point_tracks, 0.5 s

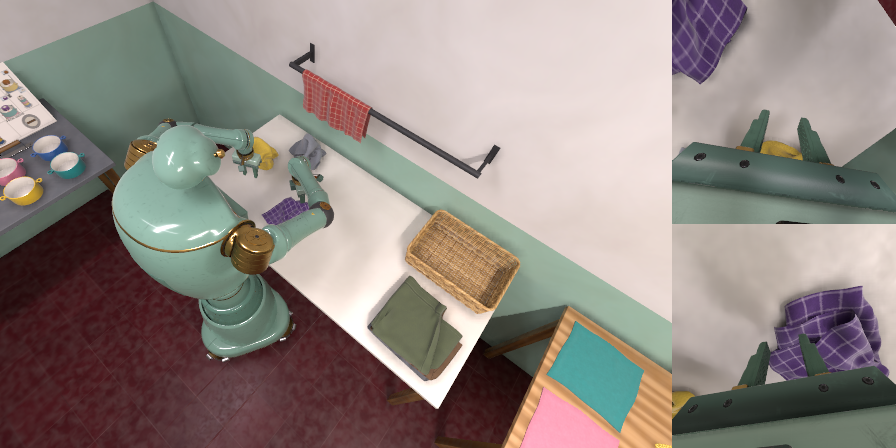R -159 -126 1501, -6 51 86, 28 84 -47, 41. L -381 -225 1469, -7 51 86, -96 -26 8, 41. Base. Camera 1288, 6 -51 -86
0: (299.2, 179.1, 1.398)
1: (298.7, 190.1, 1.516)
2: (301.7, 200.8, 1.487)
10: (245.0, 154.0, 1.366)
11: (243.1, 170.9, 1.471)
12: (255.9, 174.2, 1.467)
base: (0.000, 0.000, 0.000)

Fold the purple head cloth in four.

0: (299.0, 183.4, 1.422)
1: (298.5, 193.9, 1.540)
2: (301.5, 204.5, 1.511)
10: (245.1, 154.0, 1.366)
11: (243.1, 170.9, 1.471)
12: (255.9, 174.2, 1.466)
